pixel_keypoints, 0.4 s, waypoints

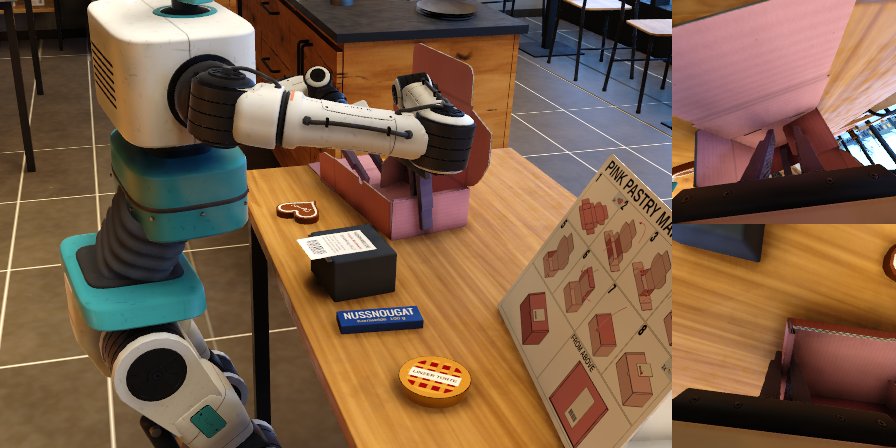R 165 -6 1622, 12 87 48, -41 -39 82, 9. L 81 -108 1828, 47 80 -37, 88 -38 28, 34. Base. Camera 1511, 1 -90 -43

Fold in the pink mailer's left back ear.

R581410501588499503583493498 L522365488562420488542437489
